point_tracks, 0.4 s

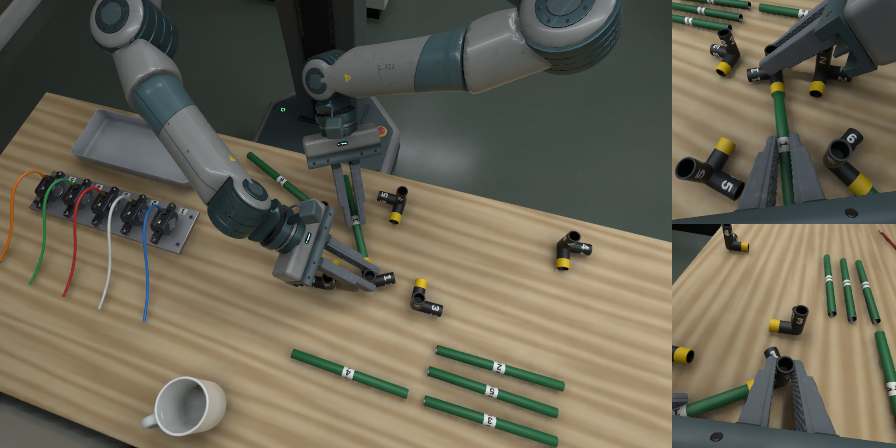R 56 92 717, 74 45 50, -29 88 -36, 20. L 35 -12 787, 18 88 45, -98 21 -2, 15. Camera 737, -7 -40 -91
0: (314.0, 247.3, 0.658)
1: (370.5, 265.9, 0.725)
2: (364.4, 287.5, 0.710)
10: (342.9, 156.3, 0.733)
11: (344.7, 218.6, 0.786)
12: (362.7, 214.8, 0.787)

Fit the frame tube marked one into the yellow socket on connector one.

0: (315.0, 245.8, 0.666)
1: (368.2, 267.3, 0.733)
2: (365.4, 278.4, 0.726)
10: (344.9, 166.3, 0.728)
11: (350.9, 228.7, 0.776)
12: (361.4, 226.4, 0.777)
